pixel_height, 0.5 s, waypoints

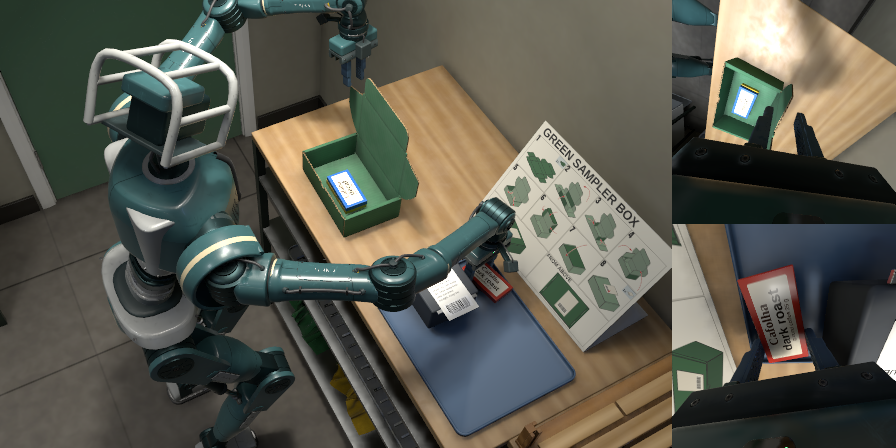R 371 1459 935, 1 100 1, -78 1 -63, 56. L 80 1258 1343, 5 99 -13, 76 4 65, 30. Base. Camera 1490, 2 81 59, 100 -3 0

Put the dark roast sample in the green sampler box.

R470244125500501501490 L352076232 B500500500
